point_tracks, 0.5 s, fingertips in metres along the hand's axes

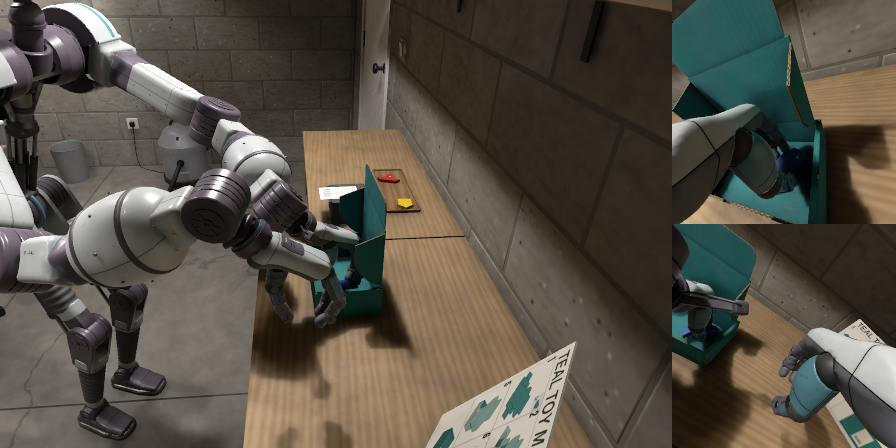R -55 151 797, 0 87 50, 100 -4 7, 35, tips 22 30 153, 30 86 154, 5 85 154. L 19 131 1064, 12 90 42, -78 35 -52, 35, tips 20 -29 153, 30 -87 155, 6 -82 155. Base. Camera 1568, 1 -86 -51
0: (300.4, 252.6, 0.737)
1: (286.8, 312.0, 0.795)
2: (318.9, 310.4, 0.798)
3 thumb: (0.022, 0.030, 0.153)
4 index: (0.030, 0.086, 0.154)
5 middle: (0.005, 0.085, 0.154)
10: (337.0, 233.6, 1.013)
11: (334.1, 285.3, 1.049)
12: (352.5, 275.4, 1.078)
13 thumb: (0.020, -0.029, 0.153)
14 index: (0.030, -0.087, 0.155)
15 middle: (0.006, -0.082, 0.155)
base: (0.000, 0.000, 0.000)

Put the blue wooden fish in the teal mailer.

0: (300.3, 252.7, 0.737)
1: (286.6, 312.1, 0.795)
2: (318.7, 310.4, 0.799)
10: (338.2, 241.0, 1.027)
11: (337.3, 291.1, 1.064)
12: (350.5, 284.2, 1.085)
13 thumb: (0.021, -0.042, 0.151)
14 index: (0.030, -0.079, 0.153)
15 middle: (0.007, -0.078, 0.154)
